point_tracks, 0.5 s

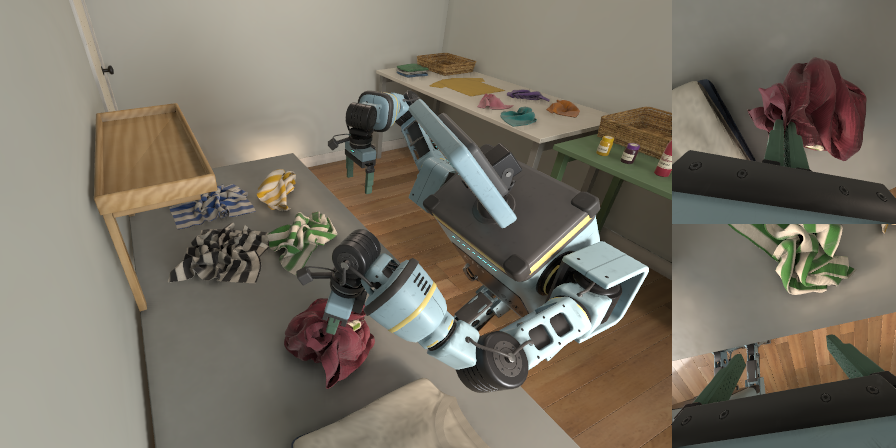R 72 -133 1252, 0 83 56, -44 -50 75, 110. L -8 216 848, -22 78 58, 23 -54 81, 4. Base. Camera 1611, 0 -83 -56
0: (359.3, 144.4, 1.185)
1: (368.3, 189.6, 1.204)
2: (348.3, 171.9, 1.301)
10: (344.5, 285.9, 0.778)
11: (332.8, 320.8, 0.857)
12: (330.1, 329.1, 0.838)
base: (0.000, 0.000, 0.000)

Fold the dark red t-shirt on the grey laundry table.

0: (359.3, 144.5, 1.185)
1: (368.3, 189.6, 1.204)
2: (348.3, 172.0, 1.301)
10: (356.6, 249.7, 0.765)
11: (333.1, 287.0, 0.839)
12: (331.6, 293.5, 0.822)
